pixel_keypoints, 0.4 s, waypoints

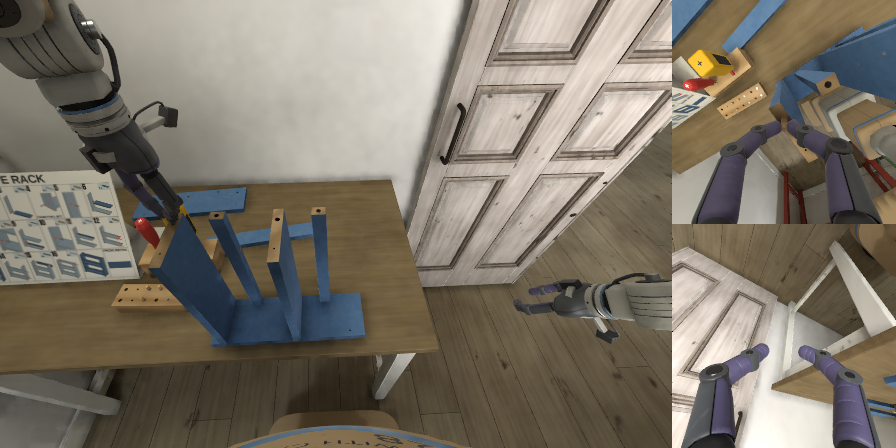R 446 170 635, -18 22 96, -86 43 -26, 34, tips 0 -26 146, 0 25 146. L -267 -18 426, 0 66 75, 89 33 -30, 4, tips 0 11 146, 0 -10 146. Base. Camera 674, 0 -66 -75

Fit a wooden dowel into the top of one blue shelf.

R742611500698598501680617498t500499500i500500501 L286386512345494496317476522t500520499i500481500 B500500500
